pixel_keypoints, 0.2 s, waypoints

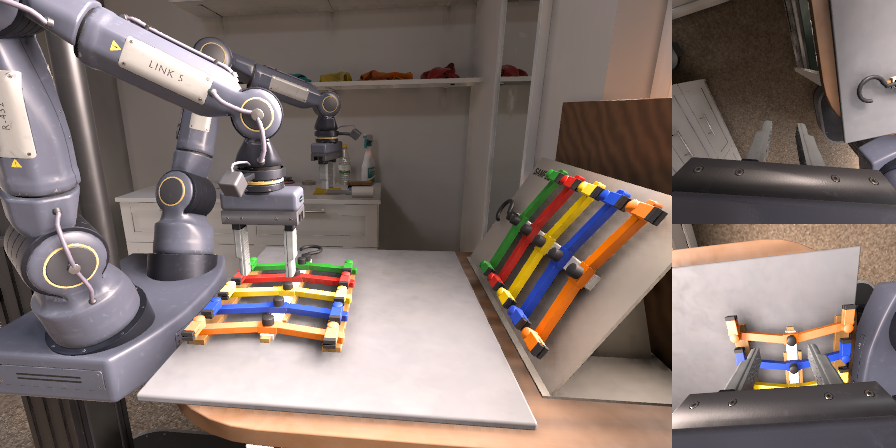R -104 65 601, 2 96 28, -99 -2 13, 60. L -24 -116 1161, 1 96 27, -45 25 -86, 30. Base. Camera 1190, -2 -96 -27

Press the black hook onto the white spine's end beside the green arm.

R415455399449584403393580405 L490377500 B500500500
